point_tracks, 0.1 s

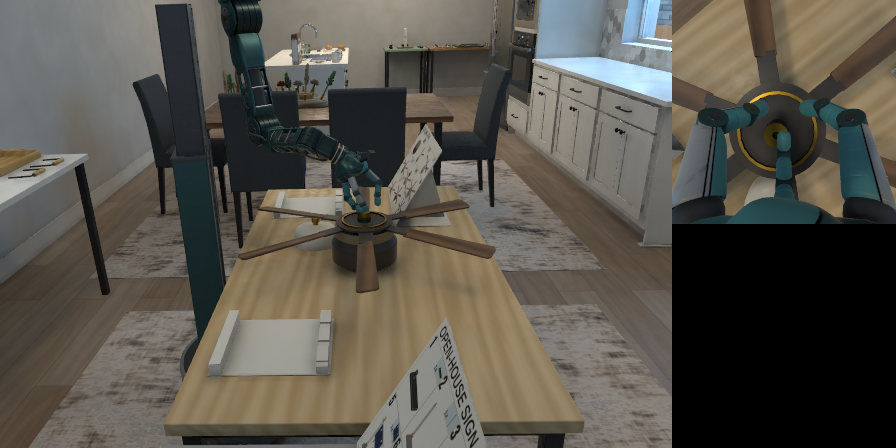R 89 -53 1572, 42 91 2, -88 41 -24, 42, tips 0 -30 152, 26 15 153, -24 14 152. Base. Camera 723, -3 -93 -37
0: (348.8, 166.0, 1.570)
1: (375.8, 200.1, 1.580)
2: (356.8, 208.9, 1.565)
3: (0.000, -0.030, 0.152)
4: (0.026, 0.015, 0.153)
5: (-0.024, 0.014, 0.152)
base: (0.000, 0.000, 0.000)

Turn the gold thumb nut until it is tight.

0: (347.7, 167.2, 1.589)
1: (376.3, 200.2, 1.600)
2: (352.9, 210.7, 1.582)
3: (0.000, -0.031, 0.153)
5: (-0.044, 0.025, 0.156)
base: (0.000, 0.000, -0.002)
